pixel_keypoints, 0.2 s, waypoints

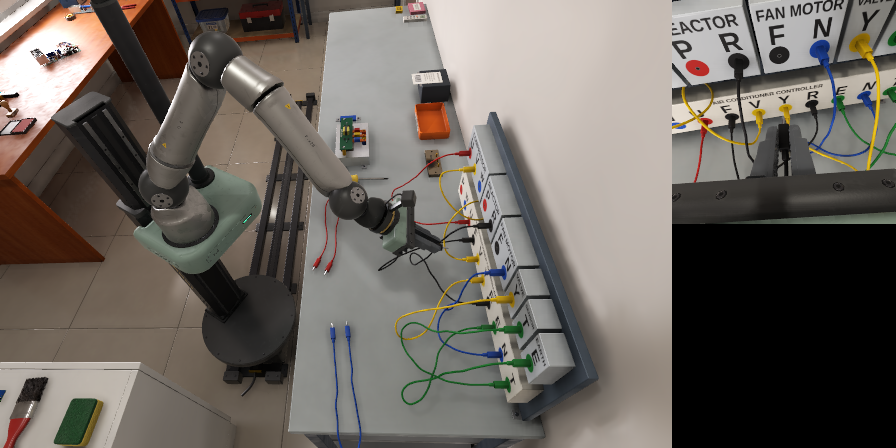R 212 44 800, 84 40 36, -13 79 -60, 11. Base. Camera 1710, -10 -61 -79

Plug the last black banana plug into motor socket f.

R577498479620524477621536485 B500500501
